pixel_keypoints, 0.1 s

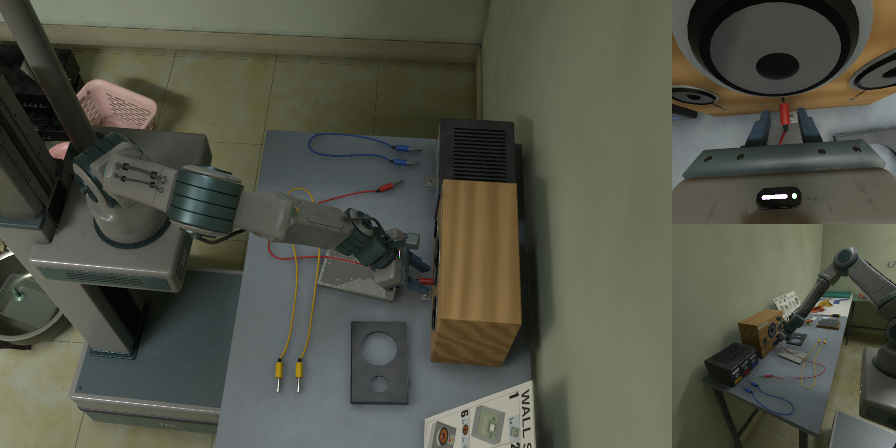R 175 110 1548, 67 43 61, -9 86 -50, 39. Camera 2252, -3 -50 -86

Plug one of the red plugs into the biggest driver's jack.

R548543498585556500584601497
